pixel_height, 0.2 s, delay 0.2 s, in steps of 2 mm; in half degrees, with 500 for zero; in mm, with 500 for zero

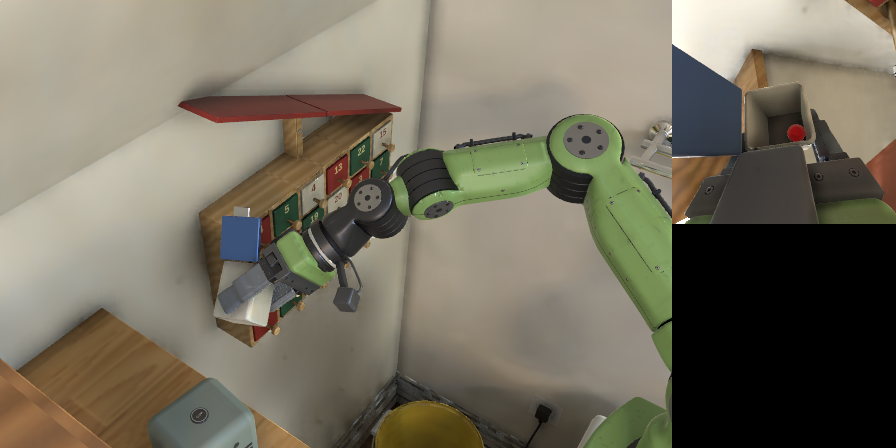R -123 681 642, -80 54 -25, 38 79 49, 60. Camera 1846, 0 64 77, 100 0 0

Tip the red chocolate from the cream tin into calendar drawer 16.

R249299579487521491490
